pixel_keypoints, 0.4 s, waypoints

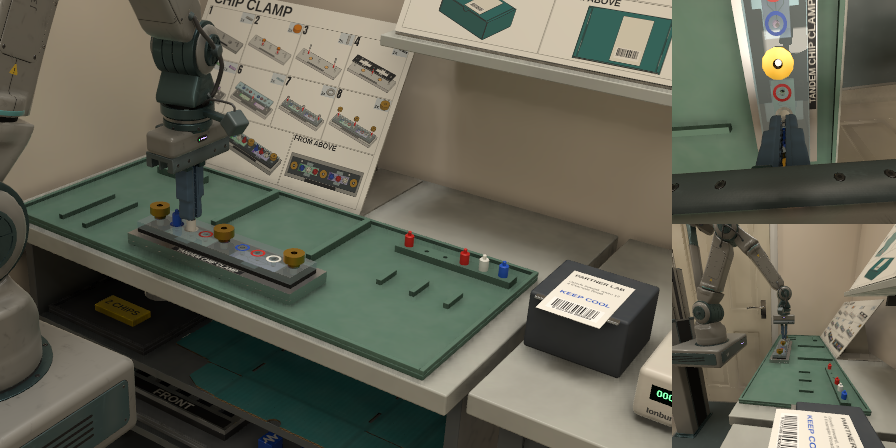R -196 -20 1343, -4 90 42, -56 33 -76, 3. Camera 620, 4 -91 -42

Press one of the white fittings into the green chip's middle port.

R352366505359488503350494506
